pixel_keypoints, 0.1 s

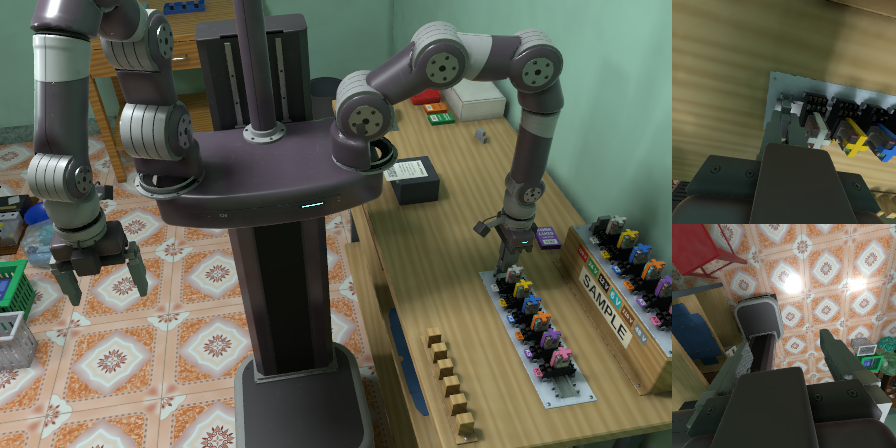R -363 106 913, 3 76 65, -99 13 -10, 94. L 393 90 1312, 3 76 65, 16 63 -76, 11. Base. Camera 985, -3 -76 -65

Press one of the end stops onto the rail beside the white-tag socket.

R250514500 L678502504670565507667556500 B500500500
